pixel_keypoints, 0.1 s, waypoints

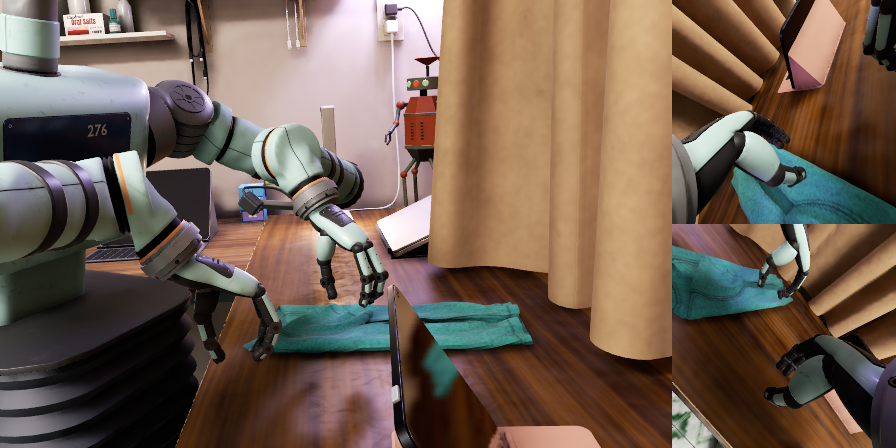R -104 133 595, 6 98 21, 99 -9 14, 28, tips 13 19 104, 18 60 105, 4 60 105. L 16 89 718, 6 98 21, -81 -8 58, 38, tips 13 -14 105, 17 -65 105, 3 -66 105. Base. Camera 1074, -6 -98 -21

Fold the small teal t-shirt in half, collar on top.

R391523496377693495426684497t500500500i500500500m500500501 L489473490479606492510618489t500497500i500503500m500502500 B500500500
